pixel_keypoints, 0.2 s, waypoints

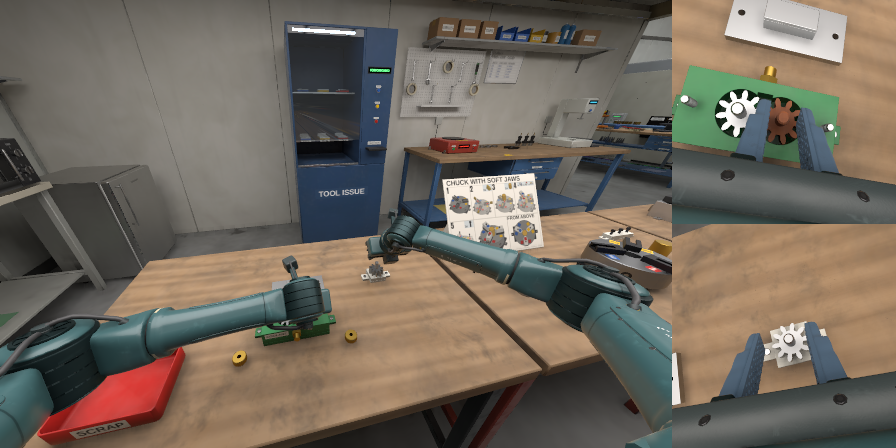R 132 98 700, -10 38 92, 99 -7 13, 40. L -81 206 552, -14 40 91, 98 -9 19, 26. Base. Camera 507, 0 -89 -46

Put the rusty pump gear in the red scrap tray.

R553528500 L467621510476623508457627508 B500500500
